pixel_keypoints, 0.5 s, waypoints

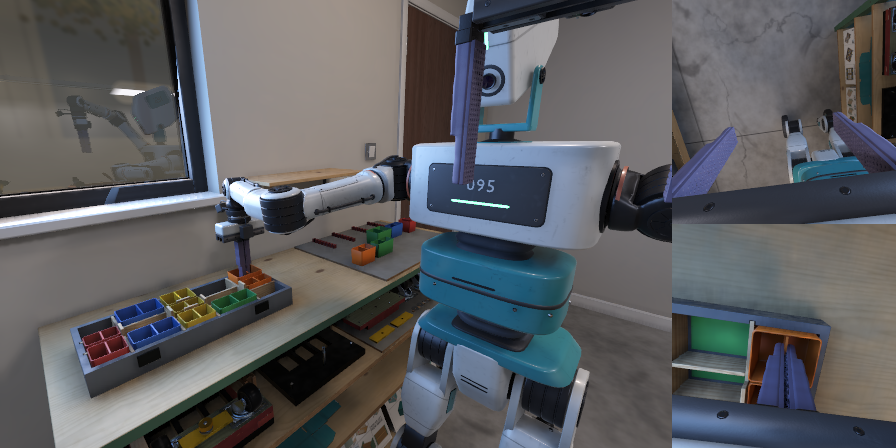R -274 151 932, 1 97 26, 70 -19 69, 2. L 171 -39 246, 2 97 26, -71 -17 68, 128. Base. Camera 443, -2 -97 -26

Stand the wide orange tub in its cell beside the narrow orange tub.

R406520503404580499414575507 L740167500 B500500500
